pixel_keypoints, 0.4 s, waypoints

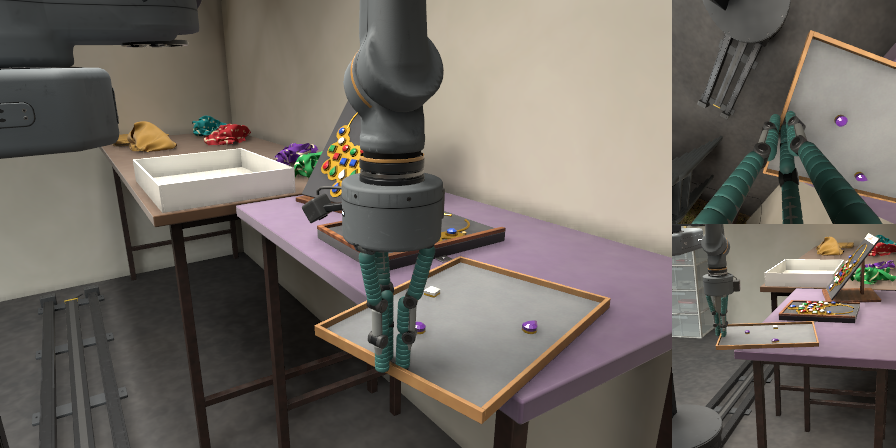R 60 145 549, 3 96 29, -23 -28 93, 11. Camera 325, -3 -95 -30

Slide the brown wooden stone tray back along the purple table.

R633504633632646633622631620
